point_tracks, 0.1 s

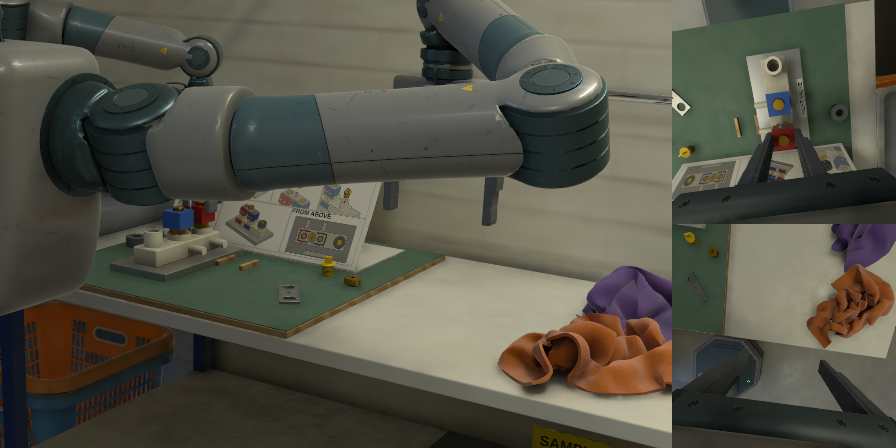R 132 -21 1327, -4 97 23, 86 15 -49, 128. L -241 -35 1827, -4 97 22, -86 -14 49, 38. Base. Camera 495, 4 -97 -23
0: (443.7, 113.4, 1.300)
1: (387.0, 198.7, 1.363)
2: (491.8, 214.6, 1.291)
10: (199.4, 135.6, 1.800)
11: (186.0, 200.8, 1.841)
12: (212.0, 205.2, 1.813)
base: (0.000, 0.000, 0.000)

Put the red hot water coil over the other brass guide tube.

0: (443.7, 113.4, 1.300)
1: (387.1, 198.8, 1.363)
2: (491.9, 214.6, 1.291)
10: (199.5, 136.1, 1.800)
11: (183.3, 200.8, 1.844)
12: (215.1, 206.2, 1.810)
